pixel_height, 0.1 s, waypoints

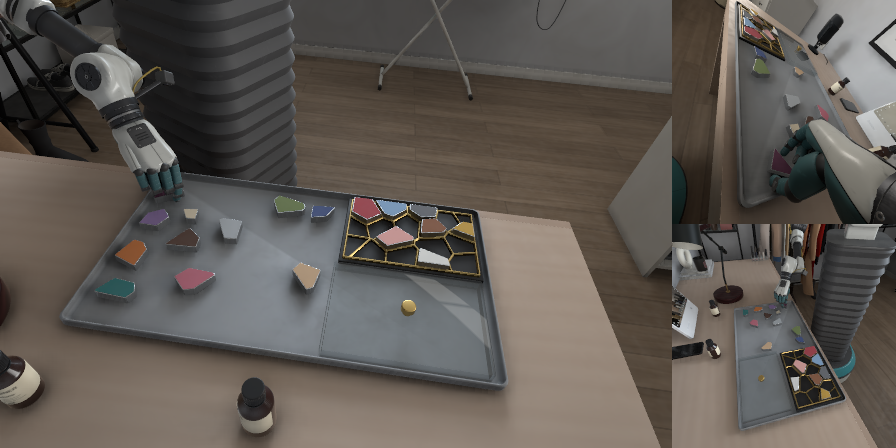R -296 522 612, 0 100 -1, 72 -1 -69, 19, tips 15 23 125, 15 70 125, 6 43 74, -10 40 66, -22 39 60. Base. Camera 544, 4 70 72, 100 -5 0

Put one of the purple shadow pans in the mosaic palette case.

R168189022501501501492t500506500i500496500m500500500r500500500l500500500 B500500500
